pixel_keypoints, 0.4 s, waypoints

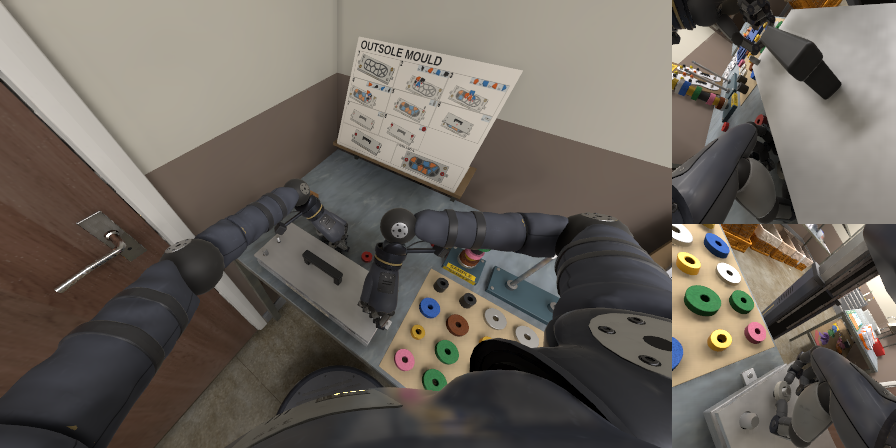R 93 202 563, -18 58 80, -12 79 -60, 12, tips 17 28 107, 18 65 108, 6 45 65, -10 42 57, -22 41 52. L -5 67 751, 13 47 87, -81 -46 37, 24, tips 16 -20 106, 17 -74 107, 6 -43 75, -10 -41 66, -21 -39 60. Base. Head -14 52. Camera 630, 0 -61 -79

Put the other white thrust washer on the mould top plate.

R555600519536620510536632523t499502499i501495498m500500500r500499500l500500500 L492505502491523504504536499t500500500i500500500m500500500r500500500l499500500 B500500500 E500500
